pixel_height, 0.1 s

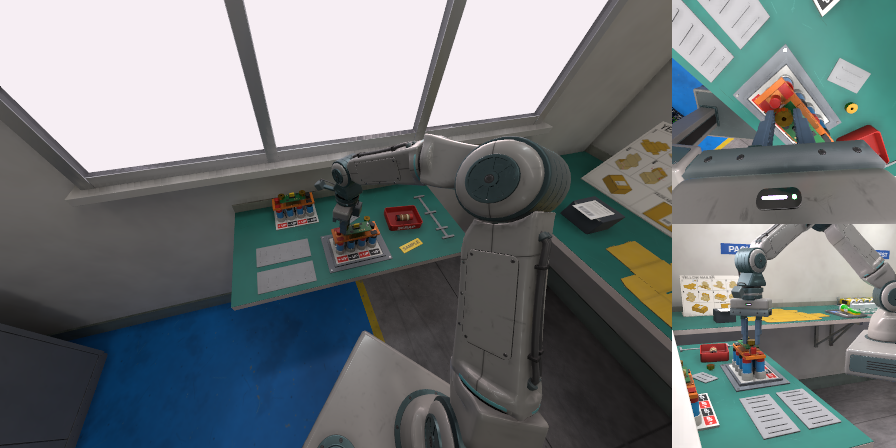R 30 571 474, -1 100 0, 35 0 94, 26. Base. Head 32 50. Camera 693, 0 76 65, 100 0 0

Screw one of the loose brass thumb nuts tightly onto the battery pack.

R344226119499508500513 B500500500
